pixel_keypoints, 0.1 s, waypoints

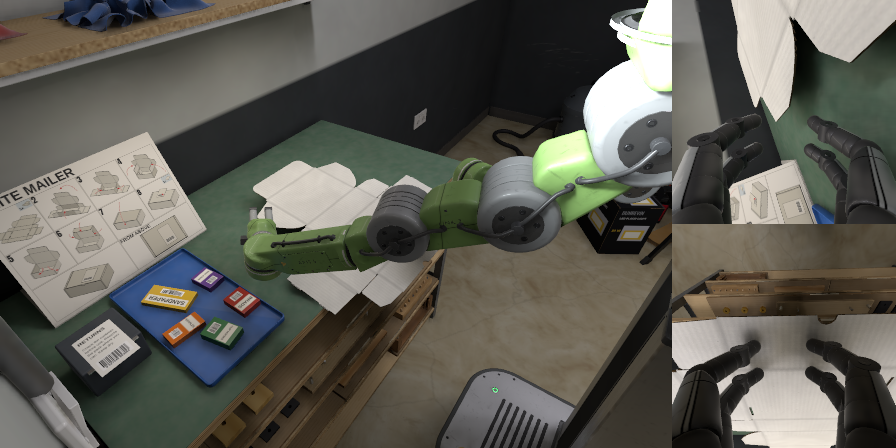R 229 41 1089, -30 56 77, -61 51 -61, 50, tips 18 -33 146, 18 33 147, -18 33 147, -18 -33 146. L -195 9 1056, -21 -23 95, -2 97 23, 51, tips 19 33 147, 18 -33 147, -18 -33 146, -18 33 147. Base. Camera 727, -4 -78 -62

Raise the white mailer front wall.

R606488508589514509576538505t500500500i500500500m500500500r500500500 L425522500424525501424482500t500500500i500499500m500500500r500500500 B500500500
